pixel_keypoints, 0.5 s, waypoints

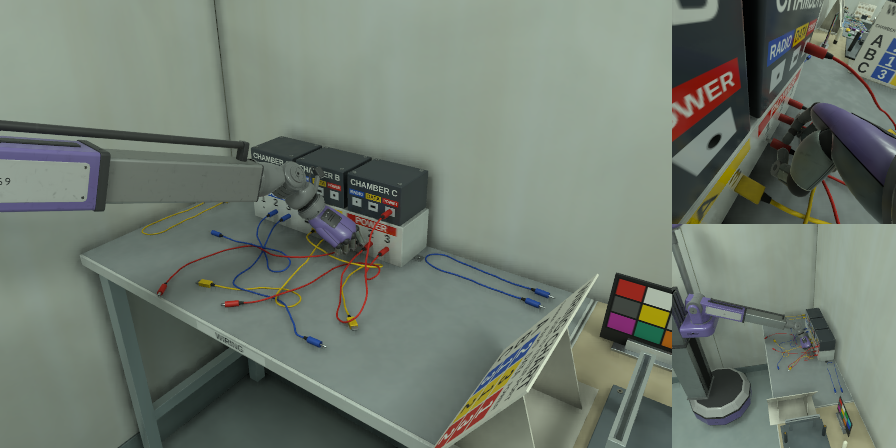R 29 55 1282, 17 62 76, 83 32 -45, 0, tips 18 37 104, 20 58 104, 7 33 71, -8 29 64, -17 31 57. Base. Camera 1423, -2 -89 -46

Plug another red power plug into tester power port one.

R501487497505533497512537497t502506496i500496498m500500499r500500499l501500501 B500500500
